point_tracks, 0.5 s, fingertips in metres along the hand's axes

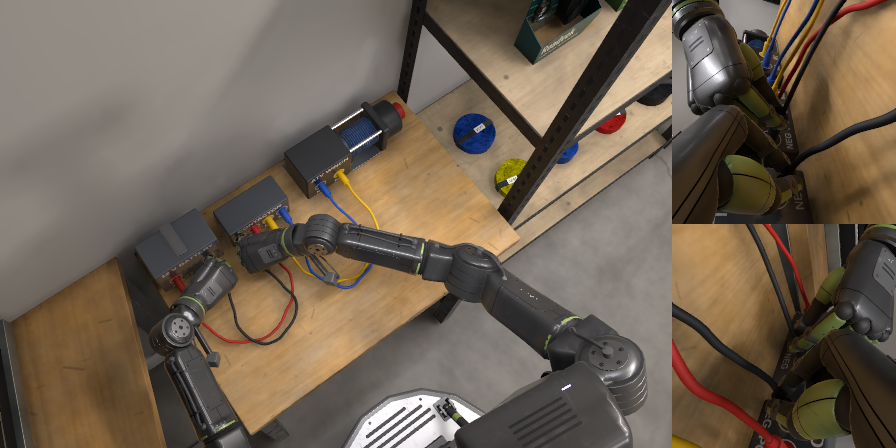R -184 57 1439, -41 -17 90, -81 53 -27, 0, tips 17 41 124, 17 54 125, 7 44 64, -10 41 57, -22 41 52. L -250 101 1422, -21 -26 94, -80 60 -1, 0, tips 17 -41 125, 17 -52 125, 6 -45 63, -10 -42 56, -21 -41 51. Base. Camera 1408, 1 -35 -94
0: (266.6, 261.5, 1.331)
1: (252.9, 246.9, 1.441)
2: (245.1, 251.9, 1.436)
3 thumb: (0.017, 0.041, 0.124)
4 index: (0.017, 0.054, 0.125)
5 middle: (0.007, 0.044, 0.064)
6 ring: (-0.010, 0.041, 0.057)
7 little: (-0.022, 0.041, 0.052)
10: (219.6, 291.0, 1.309)
11: (213.1, 273.5, 1.422)
12: (220.7, 267.8, 1.422)
13 thumb: (0.017, -0.041, 0.125)
14 index: (0.017, -0.052, 0.125)
15 middle: (0.006, -0.045, 0.063)
16 ring: (-0.010, -0.042, 0.056)
17 little: (-0.021, -0.041, 0.051)
base: (0.000, 0.000, 0.000)

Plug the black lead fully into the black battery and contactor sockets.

0: (267.9, 263.2, 1.327)
1: (254.2, 248.1, 1.437)
2: (246.3, 253.2, 1.432)
3 thumb: (0.021, 0.081, 0.100)
4 index: (0.025, 0.016, 0.100)
5 middle: (0.007, 0.044, 0.063)
6 ring: (-0.010, 0.043, 0.055)
7 little: (-0.022, 0.042, 0.051)
10: (220.7, 293.2, 1.305)
11: (214.1, 275.4, 1.418)
12: (221.7, 269.7, 1.418)
13 thumb: (0.021, -0.082, 0.100)
14 index: (0.025, -0.014, 0.100)
17 little: (-0.021, -0.042, 0.051)
